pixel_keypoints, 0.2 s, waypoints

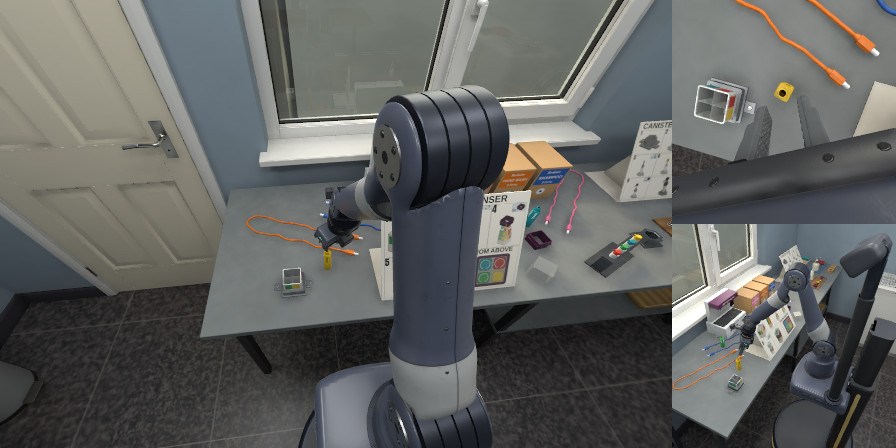R -13 53 782, -19 43 88, 79 -46 40, 30. Base. Head -6 49. Camera 774, 0 -66 -75

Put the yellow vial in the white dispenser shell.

R500513558485544550498531549 B500500500 E500500
